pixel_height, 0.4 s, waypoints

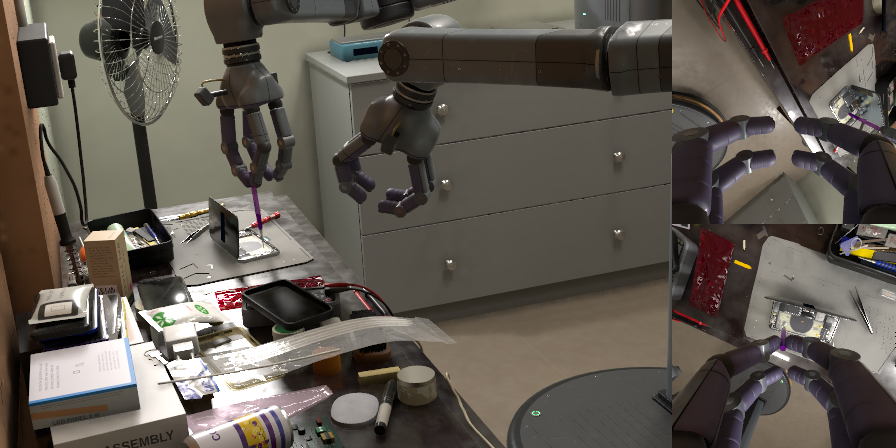R -155 439 1601, 7 99 -11, -64 13 75, 2, tips 22 -11 175, 22 10 175, -22 13 175, -22 -12 175. L 19 470 1496, -36 90 23, -88 -41 25, 20, tips 22 19 156, 22 -19 156, -22 -19 156, -22 19 156. Camera 564, -3 32 95, 100 8 0

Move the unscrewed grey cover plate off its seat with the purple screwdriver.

R262175121500500498498t500510496i500485494m500500500r500500500 L373202094500500500501t500500500i500500500m500500499r500500500
